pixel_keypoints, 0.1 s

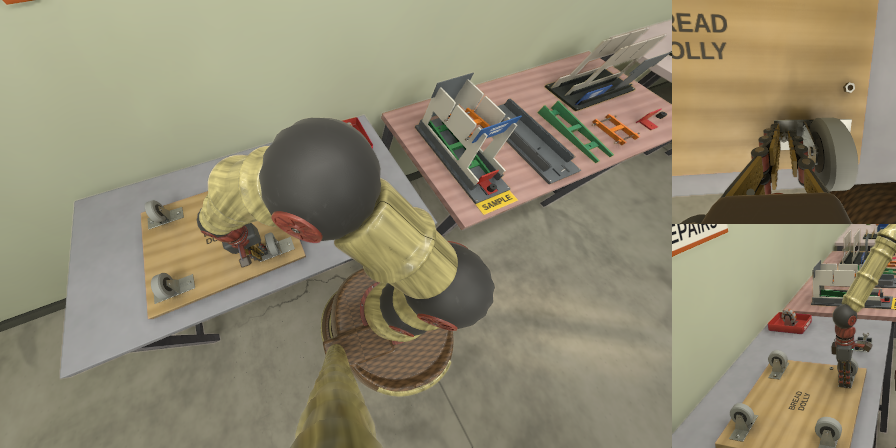R -263 99 781, 6 39 92, 90 -41 12, 12. Camera 800, 0 -42 -91

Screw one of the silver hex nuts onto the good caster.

R409524499421541503427541496
